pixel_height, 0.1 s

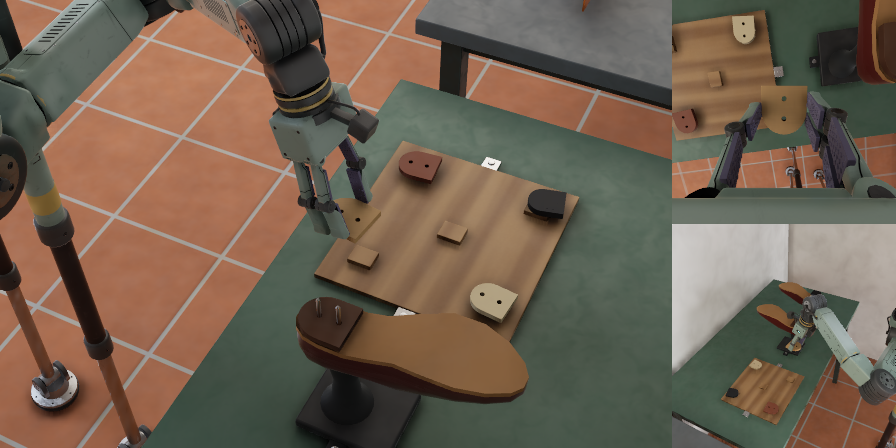R -24 911 846, 25 95 -18, -58 0 -81, 52. Camera 1091, -3 74 67, 100 4 0

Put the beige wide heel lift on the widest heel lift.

R338207216500493500491
